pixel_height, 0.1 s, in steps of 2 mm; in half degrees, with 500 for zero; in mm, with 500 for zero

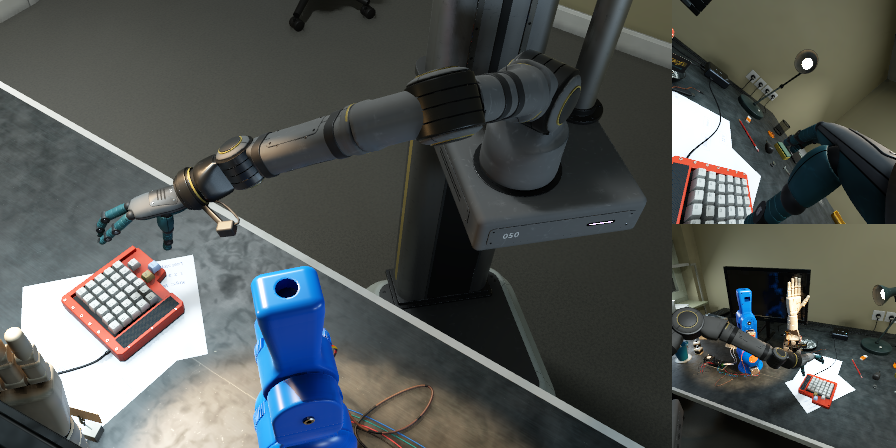R -306 847 677, -44 89 -9, -87 -45 -19, 81, tips 13 -11 103, 18 89 104, 3 90 105. Camera 1753, 0 77 64, 100 0 0

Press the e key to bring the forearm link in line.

done
